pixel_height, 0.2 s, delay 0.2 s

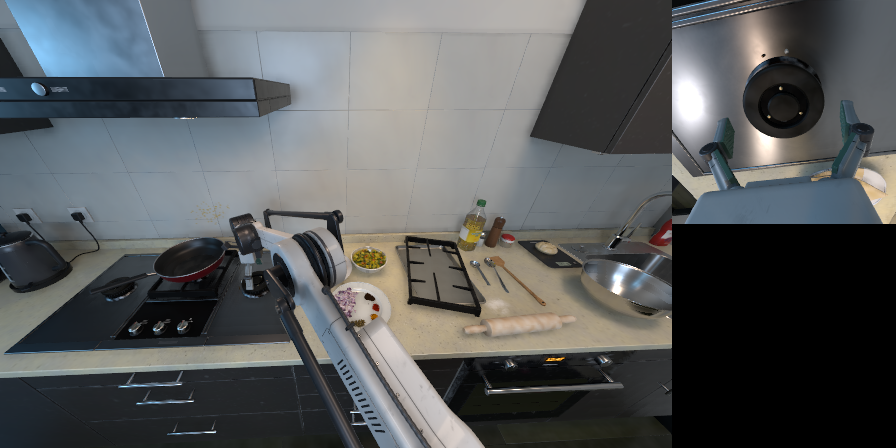R -337 666 693, 0 100 0, -4 0 100, 126. Base. Camera 726, 0 51 86, 100 0 0

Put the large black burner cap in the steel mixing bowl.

R256280028
